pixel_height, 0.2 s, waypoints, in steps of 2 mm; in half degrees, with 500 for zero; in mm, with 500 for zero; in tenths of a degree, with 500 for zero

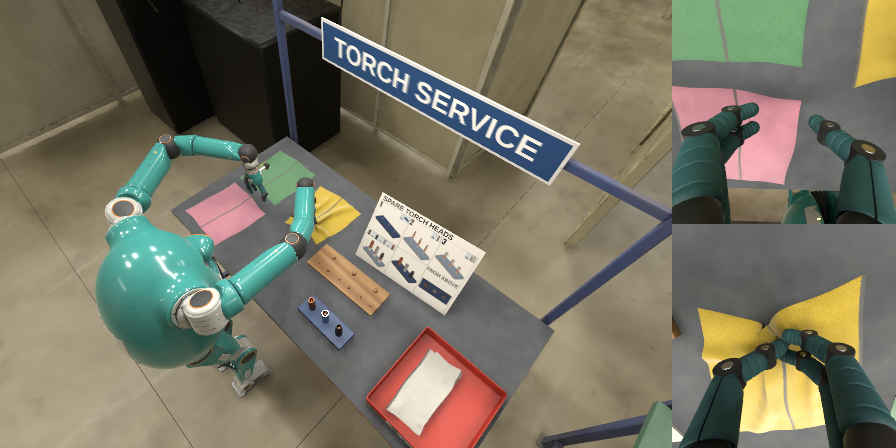R -121 1285 925, -2 100 1, -69 -2 72, 0, tips 0 -4 142, 12 6 144, -12 0 142. L -336 1209 1020, 0 100 0, 71 0 -71, 55, tips 0 37 146, 12 -35 147, -12 -35 147. Base. Camera 2166, 0 82 58, 100 0 0

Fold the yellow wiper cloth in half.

R306221441500500500500t500516490i500484493m500491495 L257193478499499499497t500497500i500503500m500502500 B500500500
